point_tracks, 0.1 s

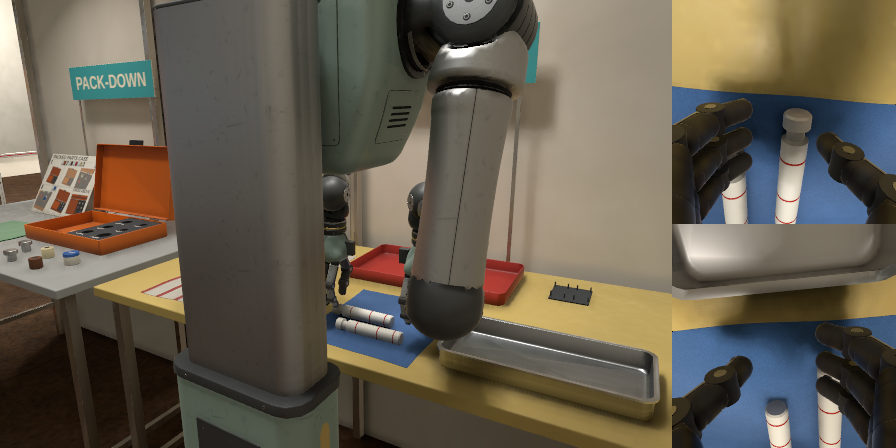R 183 182 990, 3 97 24, -54 22 -81, 48, tips 0 -33 145, 23 32 147, 0 32 146, -23 32 146. L -3 159 1112, 2 97 25, 54 -22 81, 48, tips 0 34 145, 23 -32 146, 0 -32 146, -23 -32 146. Base. Camera 1281, -2 -97 -24
0: (425.5, 256.2, 0.961)
1: (430.7, 306.3, 1.018)
2: (417.7, 318.4, 0.963)
3: (0.000, -0.033, 0.145)
4: (0.023, 0.032, 0.147)
5: (0.000, 0.032, 0.146)
6: (-0.023, 0.032, 0.146)
10: (332.5, 242.3, 1.082)
11: (341.3, 287.5, 1.139)
12: (325.2, 297.5, 1.084)
13: (0.000, 0.034, 0.145)
14: (0.023, -0.032, 0.146)
15: (0.000, -0.032, 0.146)
16: (-0.023, -0.032, 0.146)
base: (0.000, 0.000, 0.000)

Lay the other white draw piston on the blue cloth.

0: (426.0, 256.6, 0.963)
1: (431.2, 306.5, 1.020)
2: (418.1, 318.7, 0.964)
3: (0.000, -0.034, 0.145)
6: (-0.023, 0.031, 0.146)
10: (333.1, 242.3, 1.084)
11: (341.8, 287.4, 1.141)
12: (325.7, 297.3, 1.086)
base: (-0.018, 0.000, 0.000)
